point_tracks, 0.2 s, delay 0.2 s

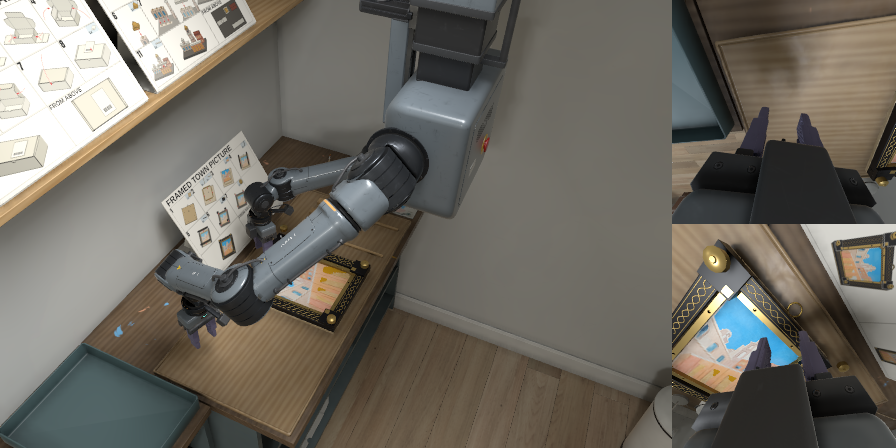R -223 77 1803, -2 74 68, -56 -57 60, 42. L -349 297 1538, -2 74 68, 68 -49 55, 42. Base. Camera 1370, 2 -74 -68
0: (260.2, 219.1, 1.722)
1: (267.7, 253.9, 1.784)
2: (257.9, 242.0, 1.821)
10: (196.2, 306.6, 1.457)
11: (212.0, 328.7, 1.555)
12: (193.0, 342.7, 1.521)
base: (0.000, 0.000, 0.000)

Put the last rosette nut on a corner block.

0: (271.0, 198.4, 1.789)
1: (276.0, 233.8, 1.847)
2: (270.1, 220.5, 1.893)
10: (196.4, 306.4, 1.457)
11: (212.1, 328.6, 1.556)
12: (193.2, 342.6, 1.522)
